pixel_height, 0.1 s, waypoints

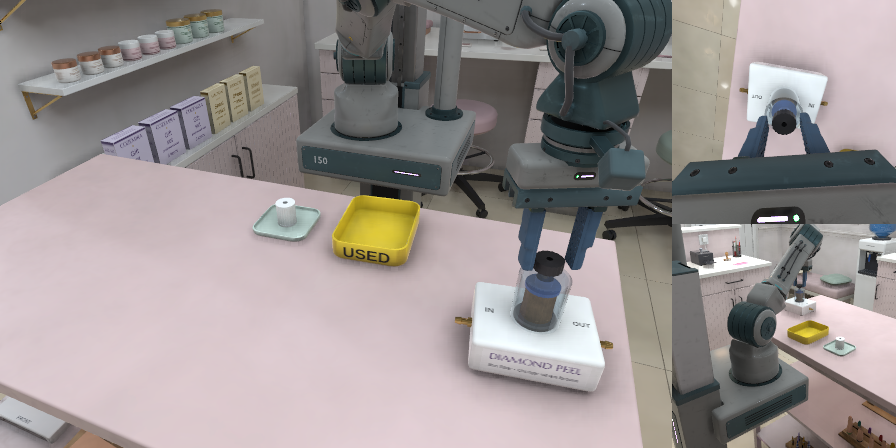R 216 304 398, 1 100 0, -100 1 3, 39. Base. Camera 445, -2 54 84, 100 4 0

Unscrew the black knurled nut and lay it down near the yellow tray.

R549255141501602501500 B500500500
